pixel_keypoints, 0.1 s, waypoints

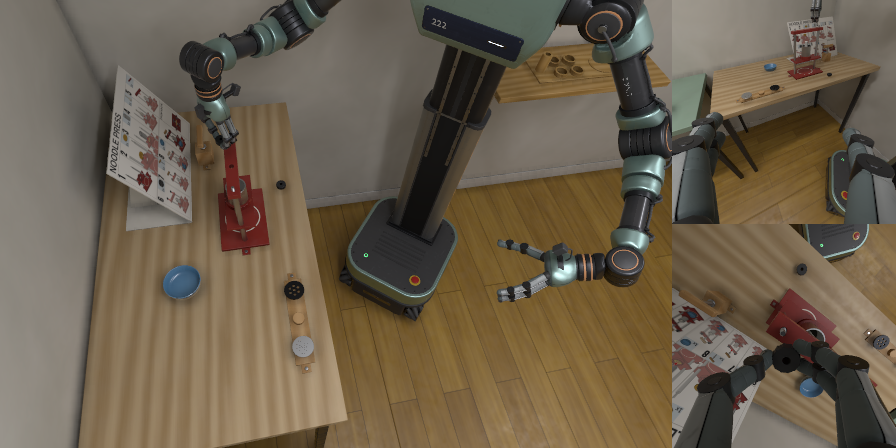R -299 -223 1149, -5 54 84, 77 56 -31, 20, tips 0 -18 145, 12 18 146, -12 19 146. L 390 103 1025, -91 6 40, 23 -74 63, 126, tips 0 75 145, 12 -74 147, -12 -74 147. Base. Camera 1152, 5 -54 -84

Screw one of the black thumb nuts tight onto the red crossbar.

R383312514388361511394368515t500519492i500485495m500483493 L723563500 B501500500
